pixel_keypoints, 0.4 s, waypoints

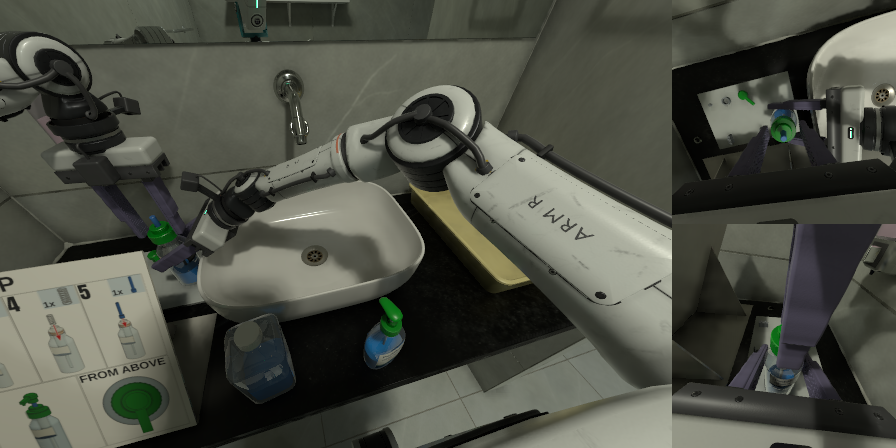R -358 62 480, -84 47 28, -13 -67 73, 59. L -341 8 434, 0 74 67, 99 -11 12, 56. Base. Camera 460, 0 -74 -67

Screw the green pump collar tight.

R370502501326561509339525494 L286423504345492536302520467 B500500500
